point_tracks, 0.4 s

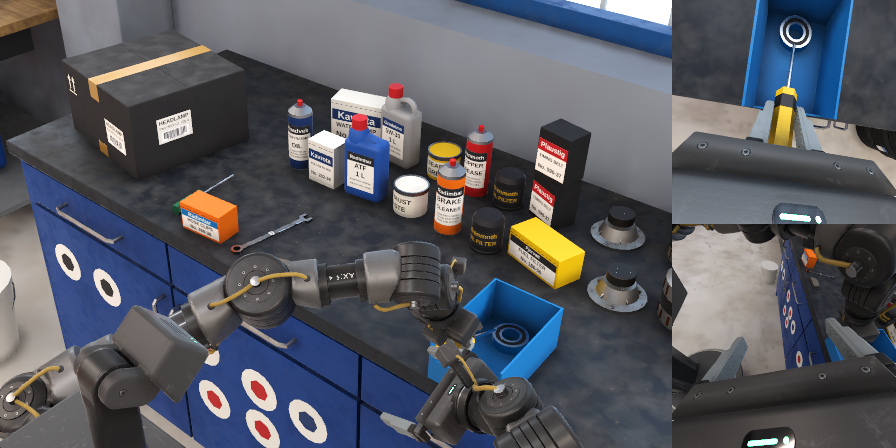R 112 232 1234, -53 -2 85, 59 -73 35, 110. L 218 207 1529, 34 51 79, 74 38 -56, 29. Camera 1161, 0 -83 -56
0: (468.3, 401.5, 1.132)
1: (387.4, 421.9, 1.212)
2: (438.0, 349.7, 1.257)
10: (441.4, 310.7, 1.434)
11: (469.1, 346.0, 1.515)
12: (446.7, 333.6, 1.543)

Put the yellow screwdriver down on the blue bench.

0: (468.3, 401.6, 1.132)
1: (387.5, 422.0, 1.212)
2: (438.0, 349.8, 1.257)
10: (436.8, 299.2, 1.421)
11: (459.2, 330.6, 1.510)
12: (449.9, 325.5, 1.522)
